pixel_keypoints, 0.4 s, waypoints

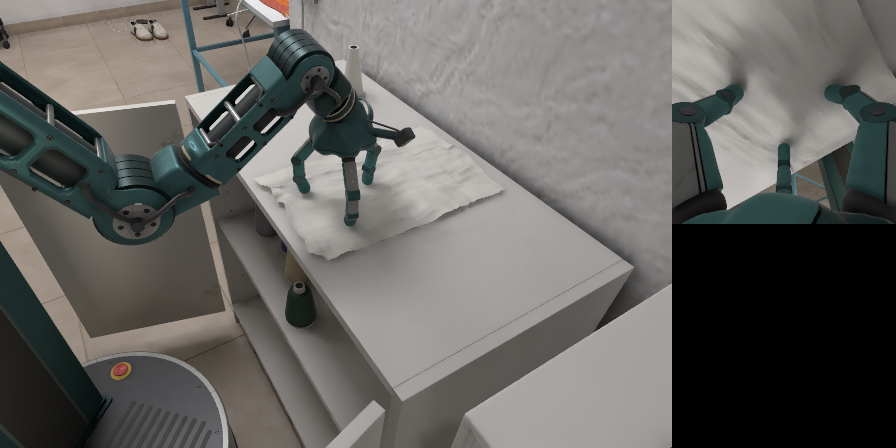R 7 -50 756, -1 74 67, -73 45 -51, 104, tips 0 -60 152, 52 30 152, -52 30 152. Camera 1287, 1 -74 -67

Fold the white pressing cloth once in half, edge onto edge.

R484365482513439486452491481t500500500i500500500m499500500
